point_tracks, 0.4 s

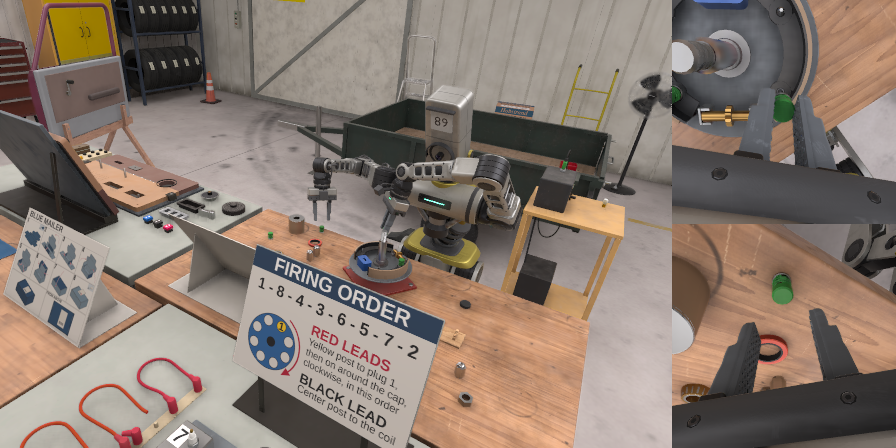R -56 -26 1726, -1 97 24, 98 -3 19, 41. L 169 12 1476, -31 86 41, -19 -48 86, 17. Base. Camera 865, 6 -88 -47
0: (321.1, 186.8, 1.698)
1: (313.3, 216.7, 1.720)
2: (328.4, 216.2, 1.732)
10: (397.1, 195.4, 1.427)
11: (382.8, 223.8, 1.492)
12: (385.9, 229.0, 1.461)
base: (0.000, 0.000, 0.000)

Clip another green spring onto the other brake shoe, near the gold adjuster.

0: (321.2, 186.8, 1.698)
1: (313.5, 216.7, 1.720)
2: (328.6, 216.3, 1.732)
10: (396.2, 202.8, 1.441)
11: (382.6, 231.7, 1.500)
12: (384.4, 234.8, 1.481)
